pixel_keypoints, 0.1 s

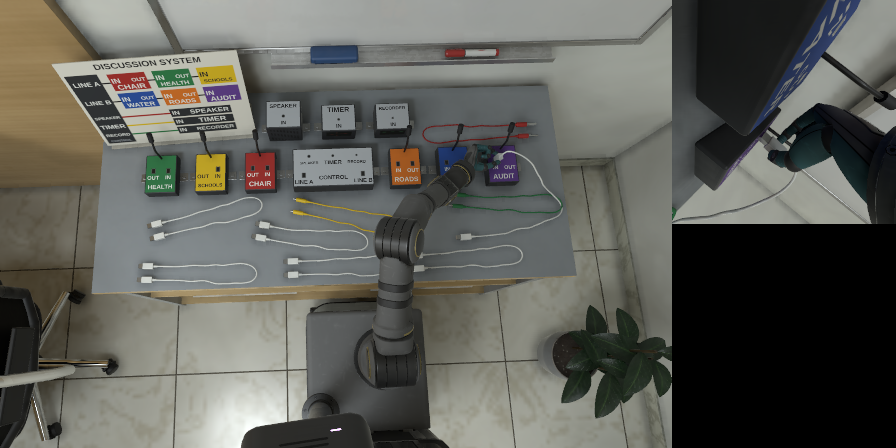R 434 -180 1300, 96 -1 28, -9 -95 31, 5, tips 13 27 104, 13 52 105, 5 37 55. Base. Camera 1280, 2 -23 -97

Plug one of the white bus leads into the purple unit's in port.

R618398499658404500657396498t501504499i501495498m500500500 B500500500
